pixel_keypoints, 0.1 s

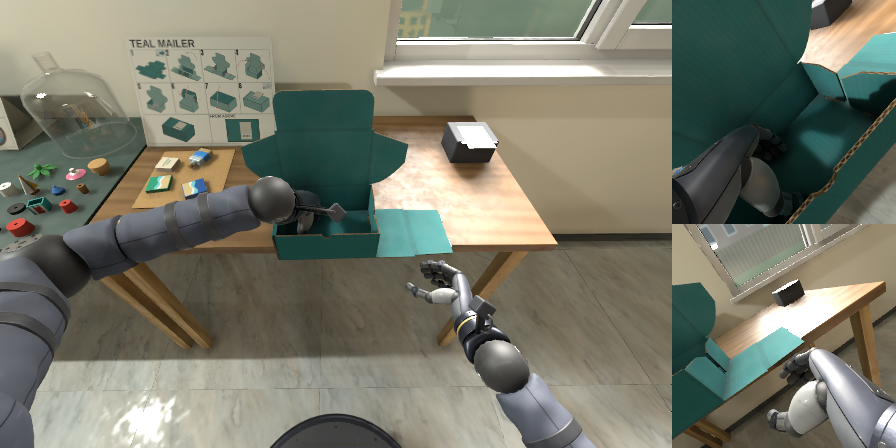R 180 115 616, -69 -15 71, 65 -57 50, 47, tips 15 16 124, 21 78 125, 4 78 125, -12 79 122, -28 81 109. L -61 12 659, 1 64 76, -23 75 -63, 63, tips 14 -8 124, 21 -85 125, 4 -85 125, -13 -86 122, -28 -87 109. Base. Head 0 49. Camera 1300, 0 -66 -75

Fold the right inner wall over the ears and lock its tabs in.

R635585517571578512588547517t500497500i500502500m500502500r500502500l500502500 L468457514468530517477494509t502498501i499500500m499499500l500500500 B500500500
